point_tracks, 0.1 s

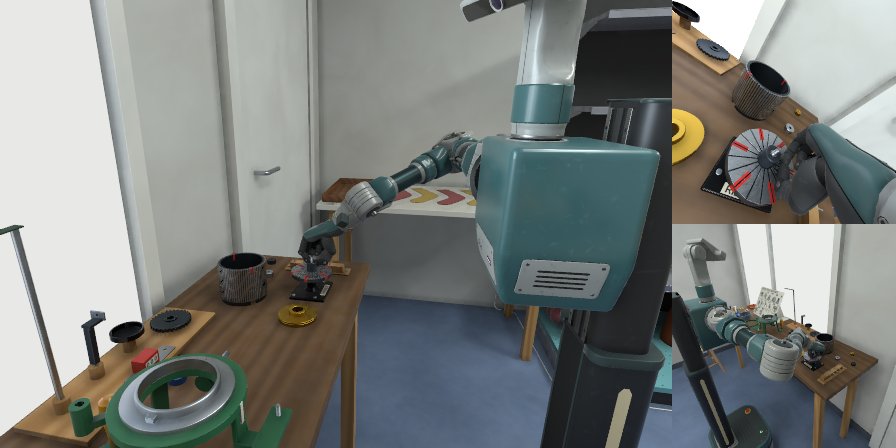R -55 109 1038, -11 94 33, -94 -20 28, 0, tips 18 40 106, 19 53 108, 6 44 67, -10 41 59, -21 40 54. Base. Camera 469, 0 -96 -29
0: (318.1, 221.7, 0.999)
1: (317.4, 265.6, 1.035)
2: (310.4, 263.8, 1.040)
3: (0.018, 0.040, 0.106)
4: (0.019, 0.053, 0.108)
5: (0.006, 0.044, 0.067)
6: (-0.010, 0.041, 0.059)
7: (-0.021, 0.040, 0.054)
base: (0.000, 0.000, 0.000)

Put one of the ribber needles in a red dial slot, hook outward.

0: (318.2, 222.1, 0.999)
1: (317.6, 266.0, 1.035)
2: (310.5, 264.2, 1.041)
3: (0.018, 0.043, 0.105)
4: (0.019, 0.051, 0.107)
6: (-0.011, 0.042, 0.059)
